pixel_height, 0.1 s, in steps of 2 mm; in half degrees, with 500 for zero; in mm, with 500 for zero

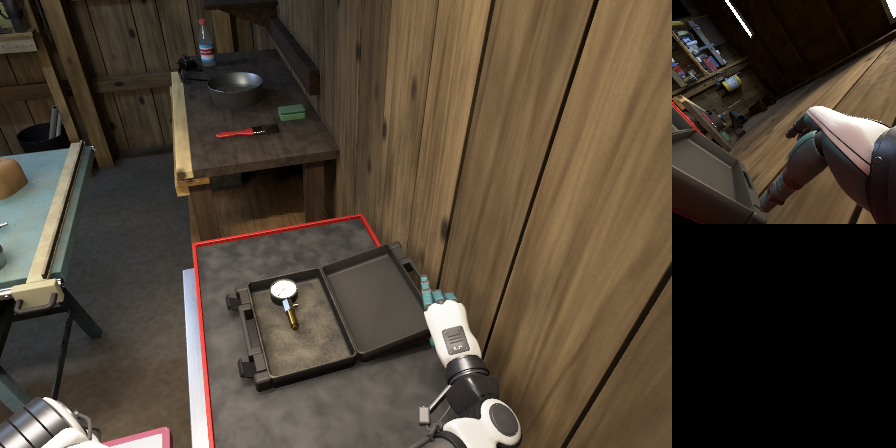R 176 630 574, 4 46 89, -28 -85 45, 65, tips 15 -8 124, 15 100 126, 6 43 74, -10 40 66. Camera 1731, 0 61 79, 100 0 0

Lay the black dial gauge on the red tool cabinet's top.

R430304555500500500499t500500500i500502500m500500500r500500500
